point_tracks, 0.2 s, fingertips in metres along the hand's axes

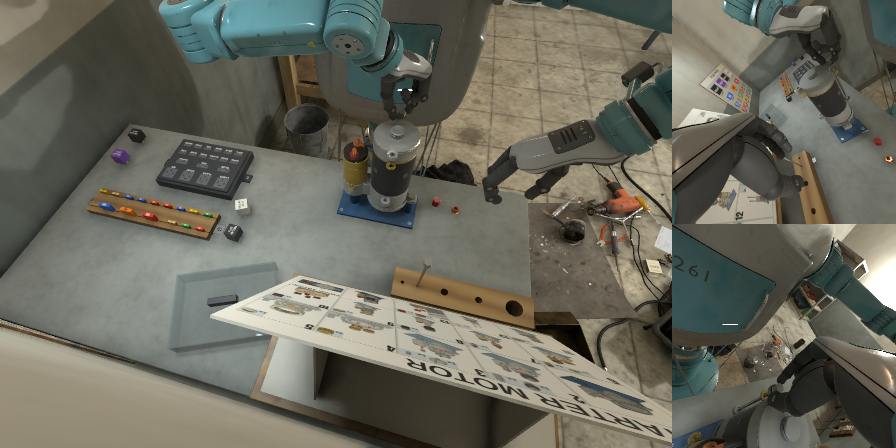R 121 -210 609, 6 51 86, 91 -38 17, 7, tips 15 31 125, 16 63 126, 6 44 74. L 266 -47 493, 4 52 85, 100 0 -4, 36, tips 15 -21 124, 24 -72 125, 6 -72 125. Base. Camera 668, -4 -52 -85
0: (409.6, 46.1, 0.506)
1: (394.1, 111.5, 0.607)
2: (406.9, 106.7, 0.612)
3 thumb: (0.015, 0.031, 0.125)
4 index: (0.016, 0.063, 0.126)
5 middle: (0.006, 0.044, 0.074)
10: (555.8, 130.1, 0.391)
11: (532.4, 191.3, 0.492)
12: (494.0, 191.5, 0.494)
13 thumb: (0.015, -0.021, 0.124)
14 index: (0.024, -0.072, 0.125)
15 middle: (0.006, -0.072, 0.125)
base: (0.000, 0.000, 0.000)

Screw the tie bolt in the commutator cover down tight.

0: (409.7, 45.8, 0.507)
1: (394.4, 111.4, 0.607)
2: (406.7, 106.4, 0.612)
3 thumb: (0.015, 0.032, 0.125)
4 index: (0.016, 0.062, 0.126)
5 middle: (0.007, 0.044, 0.074)
10: (555.7, 130.3, 0.391)
11: (532.3, 191.4, 0.492)
12: (493.8, 191.6, 0.494)
13 thumb: (0.016, -0.021, 0.124)
14 index: (0.023, -0.072, 0.125)
